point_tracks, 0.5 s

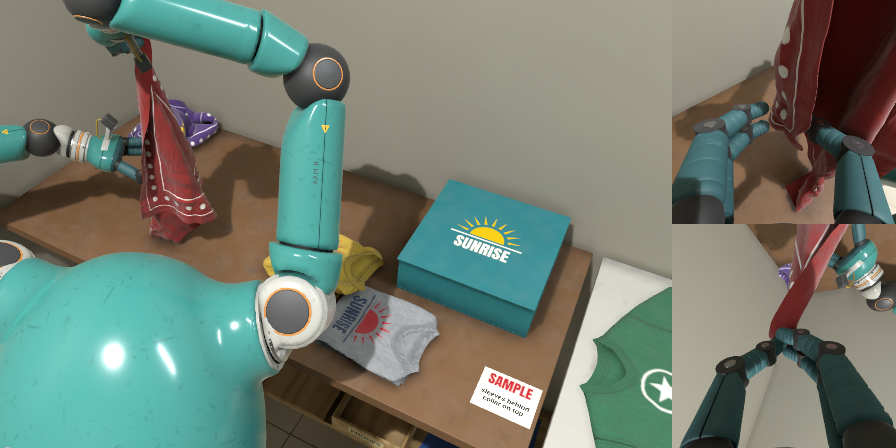R -319 -297 960, -12 -9 99, -84 54 -5, 0, tips 0 -6 145, 12 -1 145, -12 5 148. L -338 -117 1213, 95 20 25, 5 68 -74, 32, tips 0 25 146, 12 -25 147, -12 -24 146. Base. Camera 897, 0 -74 -68
0: (114.7, 15.7, 0.842)
1: (138.3, 31.4, 0.961)
2: (127.5, 38.0, 0.960)
3: (0.000, -0.006, 0.145)
4: (0.012, -0.001, 0.145)
5: (-0.012, 0.005, 0.148)
10: (102.8, 150.6, 1.183)
11: (163.5, 172.6, 1.194)
12: (167.5, 156.7, 1.233)
13: (0.000, 0.025, 0.146)
14: (0.012, -0.025, 0.147)
15: (-0.012, -0.024, 0.146)
base: (0.000, 0.000, 0.000)

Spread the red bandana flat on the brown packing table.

0: (114.8, 15.9, 0.841)
1: (138.5, 31.5, 0.961)
2: (127.6, 38.2, 0.960)
3: (0.000, 0.007, 0.139)
4: (0.012, -0.006, 0.142)
5: (-0.012, -0.007, 0.142)
10: (102.5, 151.6, 1.185)
11: (163.5, 171.7, 1.200)
12: (166.7, 159.3, 1.230)
13: (0.000, 0.019, 0.146)
14: (0.012, -0.018, 0.147)
15: (-0.012, -0.019, 0.146)
